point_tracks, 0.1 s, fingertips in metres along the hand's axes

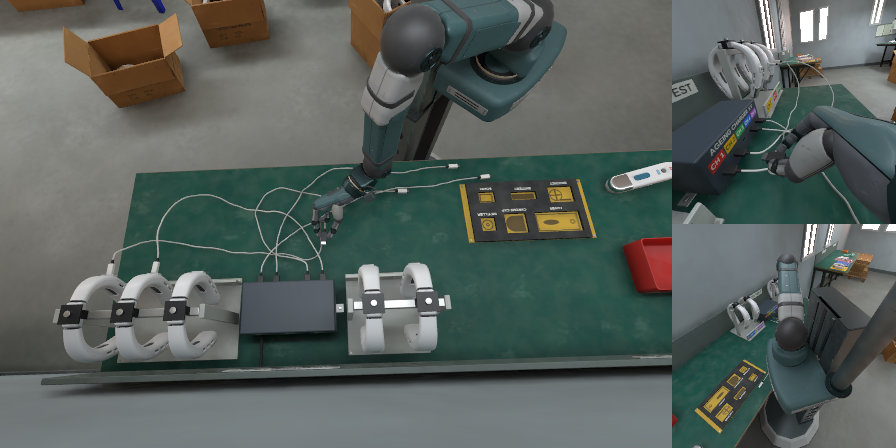R -32 26 943, -11 91 39, -99 -15 6, 5, tips 16 32 124, 16 60 126, 7 45 63. Base. Camera 989, -3 -33 -94
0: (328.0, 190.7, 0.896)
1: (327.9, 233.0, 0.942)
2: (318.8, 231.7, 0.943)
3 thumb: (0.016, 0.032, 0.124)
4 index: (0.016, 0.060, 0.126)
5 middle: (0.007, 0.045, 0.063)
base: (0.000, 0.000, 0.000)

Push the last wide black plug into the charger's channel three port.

0: (322.0, 193.3, 0.895)
1: (321.2, 235.4, 0.941)
2: (314.0, 234.3, 0.943)
3 thumb: (0.016, 0.042, 0.121)
4 index: (0.017, 0.051, 0.123)
